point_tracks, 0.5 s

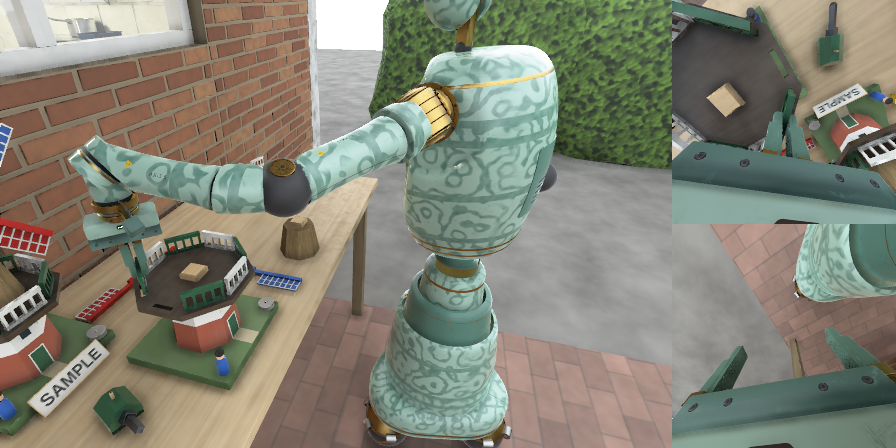R 419 -60 1409, 1 86 51, -55 43 -72, 110. L -370 84 712, 0 85 52, -88 25 -41, 7. Base. Camera 1402, -1 -86 -51
0: (452.5, 177.1, 1.348)
1: (453.6, 200.2, 1.456)
2: (441.7, 214.1, 1.363)
10: (118.8, 212.3, 0.649)
11: (130.1, 269.9, 0.706)
12: (145.6, 265.7, 0.717)
base: (0.000, 0.000, 0.000)

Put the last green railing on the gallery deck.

0: (452.4, 177.1, 1.348)
1: (453.5, 200.2, 1.456)
2: (441.7, 214.1, 1.363)
10: (116.7, 211.8, 0.652)
11: (130.1, 268.6, 0.711)
12: (141.7, 265.4, 0.719)
